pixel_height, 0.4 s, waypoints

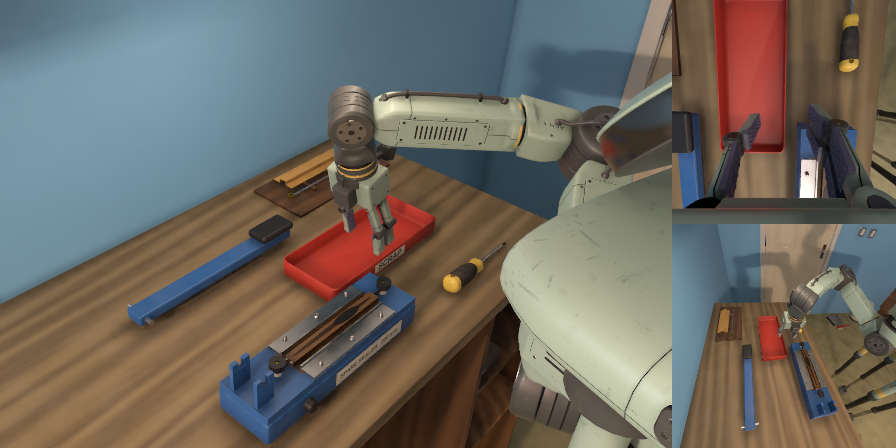R 78 672 941, 16 96 21, 76 1 -65, 60. Base. Camera 793, 2 57 82, 100 -4 0

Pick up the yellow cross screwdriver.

R456238112513500487500 B500500500
